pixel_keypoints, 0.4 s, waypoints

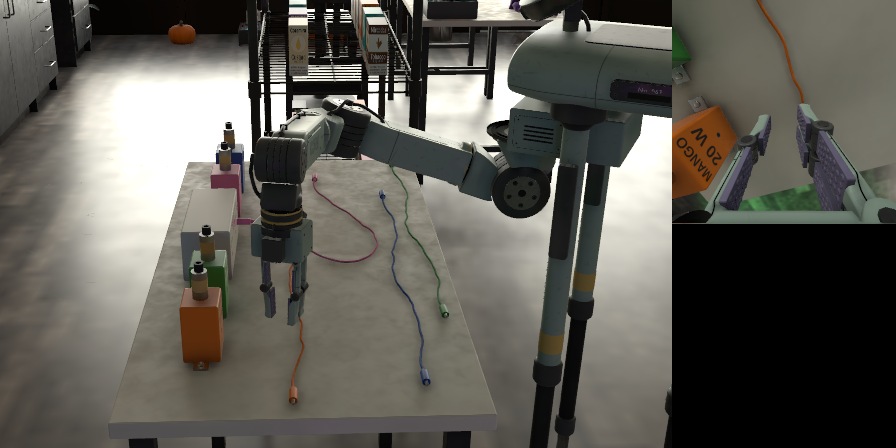R -84 132 1477, -1 92 39, 95 13 -28, 30. Base. Camera 793, 0 -92 -40

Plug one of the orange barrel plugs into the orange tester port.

R452584422437694419470693429 B500500500
